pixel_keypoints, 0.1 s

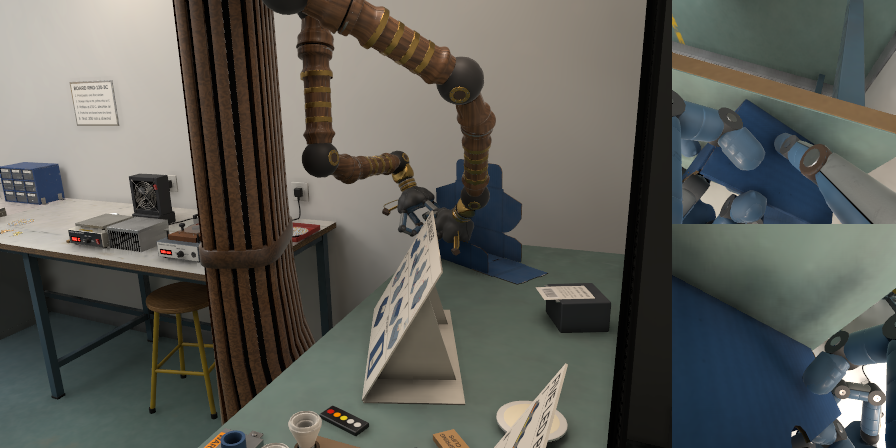R 334 71 1892, -23 54 81, -59 -74 33, 15, tips 0 0 178, 34 0 132, 0 34 132, -34 0 133. L 321 43 1969, 38 91 -17, -34 31 89, 15, tips 0 0 179, 34 0 132, 1 -35 129, -100 0 179. Base. Camera 629, -5 -96 -27

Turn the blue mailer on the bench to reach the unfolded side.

R614503500602536501597527499i500500500m500500500r500500501 L580473500592521499596519504t500499499i500500501m499500503r500500500 B500500500
